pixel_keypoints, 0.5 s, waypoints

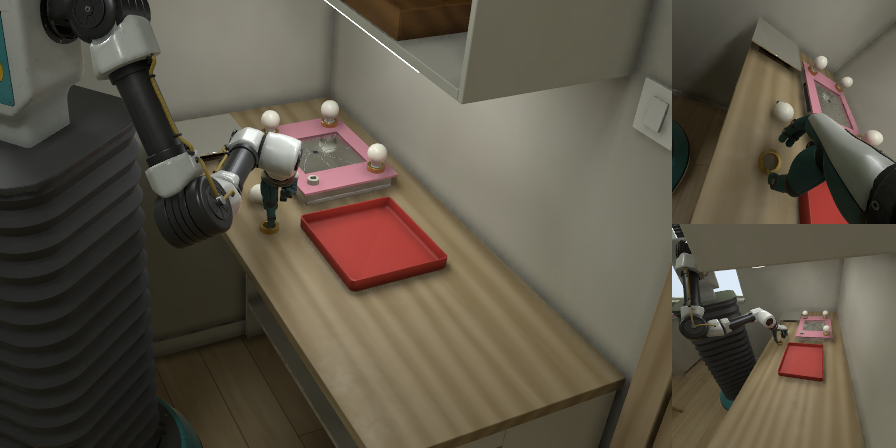R -137 -25 1821, -5 83 55, -8 -55 83, 49, tips 15 15 124, 23 79 125, 6 79 126, -10 40 66, -21 39 59. Base. Camera 1033, 6 -83 -55

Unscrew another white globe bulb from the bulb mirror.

R448361519435448513453430514t500498500i500502500m500503500r500500500l500500500 B500500500
